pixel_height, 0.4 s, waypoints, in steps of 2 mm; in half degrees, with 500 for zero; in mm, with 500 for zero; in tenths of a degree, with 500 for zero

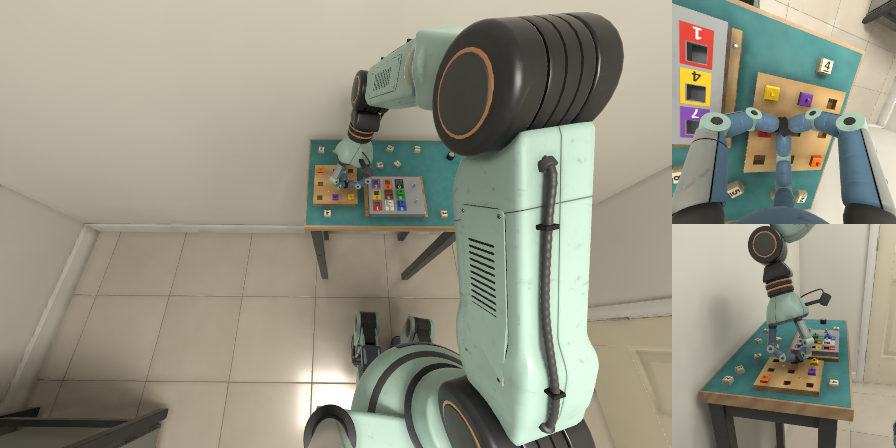R 25 598 390, -20 94 -29, -95 -11 30, 13, tips 0 -15 132, 12 7 132, -13 7 132. Base. Camera 1429, 0 91 41, 100 0 0

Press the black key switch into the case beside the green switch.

R338175429506532464487t500503498i496498497m504498497 B500500500
